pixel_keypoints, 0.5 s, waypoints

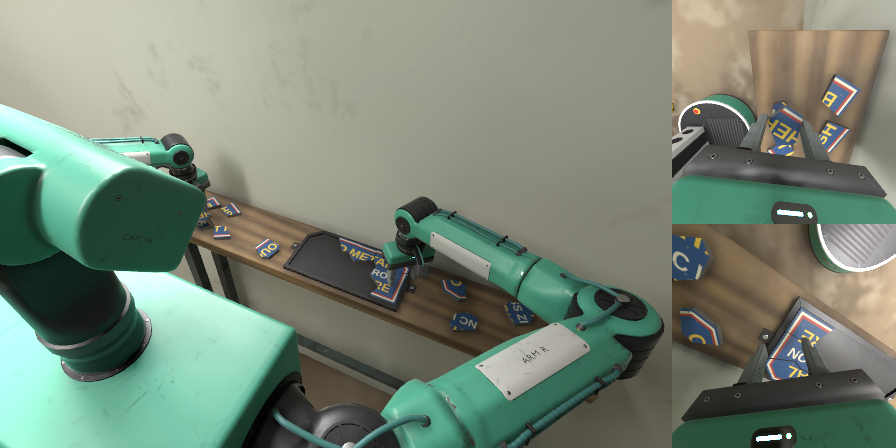R 164 132 931, -2 70 72, -96 18 -20, 51. L -411 -36 1111, -1 73 68, 59 -54 59, 49. Base. Camera 780, 0 -74 -68

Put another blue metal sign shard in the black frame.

R611556455604591473594621438 L394453454404493459399514454 B500500500
